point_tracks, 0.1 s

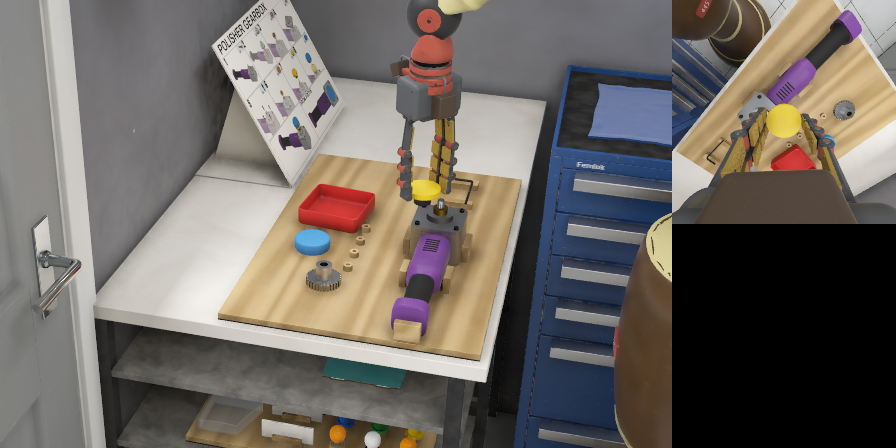R 138 -65 1767, -2 88 48, -84 25 -49, 53. Base. Camera 943, 2 -88 -48
0: (426.9, 111.3, 1.710)
1: (440.9, 176.3, 1.785)
2: (403.9, 187.1, 1.750)
base: (0.000, 0.000, 0.000)

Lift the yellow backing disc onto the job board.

0: (403.6, 132.1, 1.675)
1: (418.4, 201.2, 1.740)
2: (380.6, 205.3, 1.725)
